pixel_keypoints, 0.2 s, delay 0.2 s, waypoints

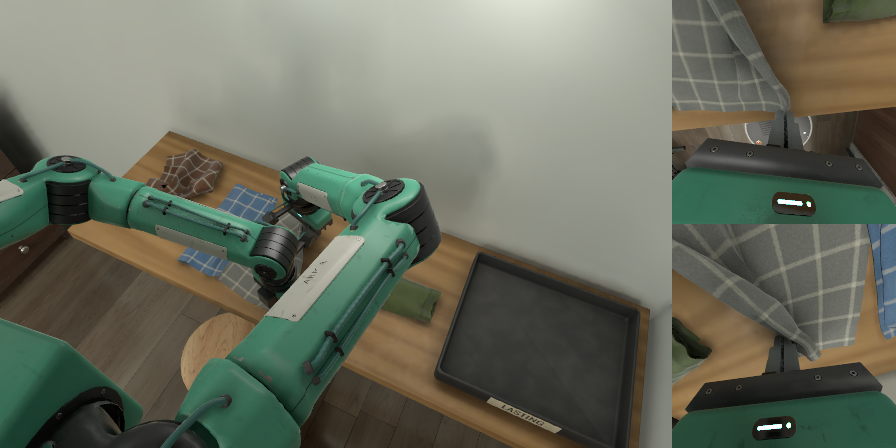R -59 25 1110, 5 57 82, -73 -55 42, 2. L -105 173 955, 0 60 80, 73 54 -41, 2. Base. Camera 927, 0 -60 -80

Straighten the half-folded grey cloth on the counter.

R470468500479519498469508501 L437571495447619497441611494 B500500500
